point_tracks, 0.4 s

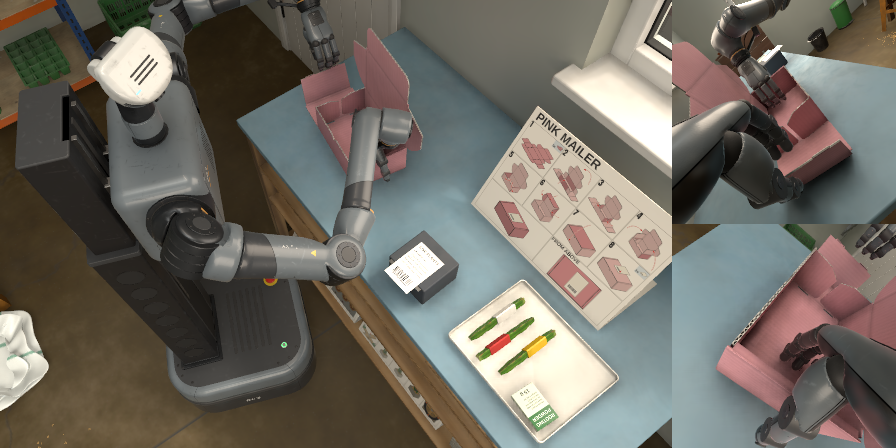R 108 -153 1537, 16 66 73, -40 -63 66, 80, tips 17 -2 124, 28 94 125, 6 95 125, -17 95 121. L -45 -457 1643, 13 61 78, -41 -68 61, 32, tips 17 -22 124, 26 -71 124, 6 -71 124, -15 -71 121. Base. Camera 1288, -7 -51 -86
0: (371.1, 128.6, 1.449)
1: (385.4, 175.5, 1.504)
2: (368.2, 153.7, 1.570)
3: (0.017, -0.002, 0.124)
4: (0.028, 0.094, 0.125)
5: (0.006, 0.095, 0.125)
6: (-0.017, 0.095, 0.121)
10: (311.9, 21.2, 1.550)
11: (315.3, 54.4, 1.659)
12: (322.7, 64.0, 1.627)
13: (0.017, -0.022, 0.124)
14: (0.026, -0.071, 0.124)
15: (0.006, -0.071, 0.124)
16: (-0.015, -0.071, 0.121)
base: (0.000, 0.000, 0.000)

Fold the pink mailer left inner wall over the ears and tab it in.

0: (370.7, 129.7, 1.455)
1: (384.9, 176.3, 1.510)
2: (367.8, 154.6, 1.576)
3: (0.017, -0.001, 0.123)
10: (315.0, 36.0, 1.582)
11: (317.8, 67.5, 1.692)
12: (325.2, 77.3, 1.660)
13: (0.017, -0.023, 0.124)
15: (0.006, -0.071, 0.125)
